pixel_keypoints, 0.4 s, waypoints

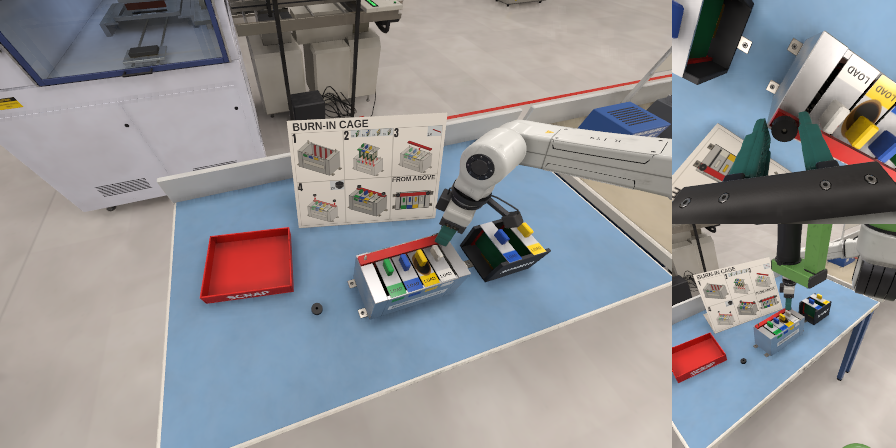R 257 22 616, 0 59 81, -53 68 -50, 35. Base. Camera 649, 0 -59 -81

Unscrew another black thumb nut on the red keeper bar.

R628462500610503495605522506 B500500500
